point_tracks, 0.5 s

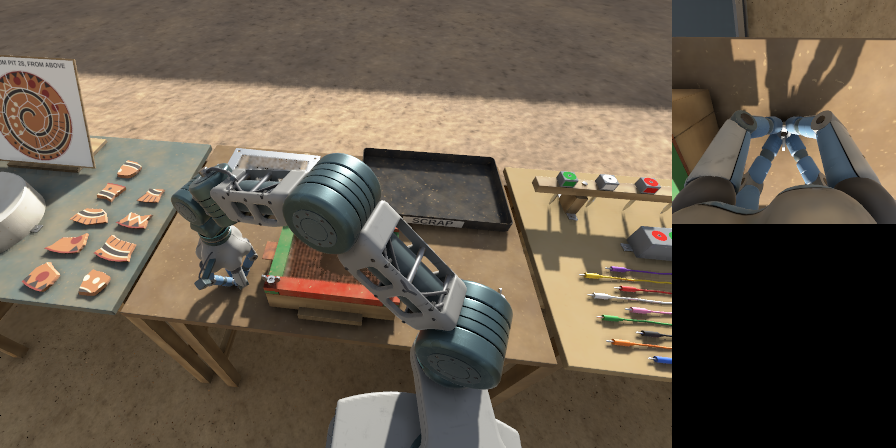R -237 124 775, 0 64 77, -62 -60 50, 13, tips 0 -16 157, 16 0 157, 0 16 157, -16 0 157. Base. Head 9 50. Camera 691, 0 -64 -77
0: (221.0, 245.5, 0.683)
1: (238.0, 280.4, 0.766)
2: (231.4, 270.8, 0.783)
3: (0.000, -0.016, 0.157)
4: (0.016, 0.000, 0.157)
5: (0.000, 0.016, 0.157)
6: (-0.016, 0.000, 0.157)
base: (0.000, 0.000, 0.000)
head: (0.156, 0.872)

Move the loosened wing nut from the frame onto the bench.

0: (221.1, 245.8, 0.684)
1: (239.9, 283.4, 0.763)
2: (229.7, 268.4, 0.789)
3: (0.000, -0.028, 0.157)
4: (0.027, 0.000, 0.157)
5: (0.000, 0.028, 0.157)
6: (-0.028, 0.000, 0.157)
